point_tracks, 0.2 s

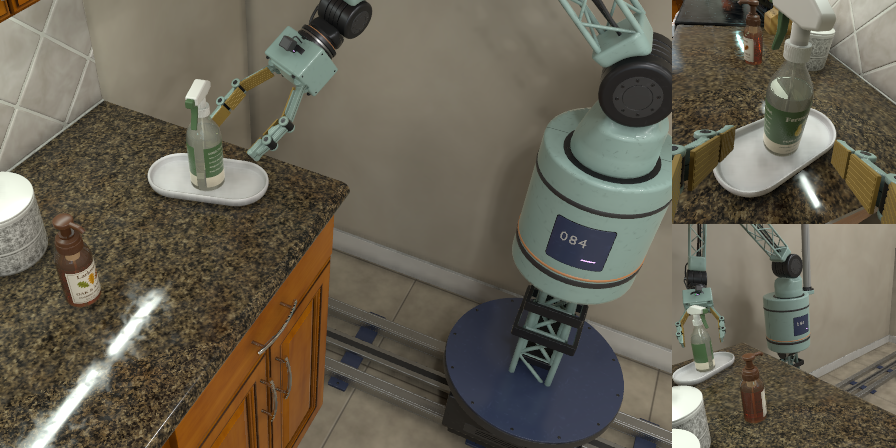R -205 -185 1533, -66 75 -1, -63 -55 54, 130. Camera 1012, 4 -73 -68
0: (274.2, 89.7, 1.534)
1: (256.6, 151.5, 1.492)
2: (215.7, 116.0, 1.574)

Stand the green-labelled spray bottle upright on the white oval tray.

0: (288.7, 74.5, 1.540)
1: (272.4, 135.8, 1.497)
2: (230.4, 101.7, 1.579)
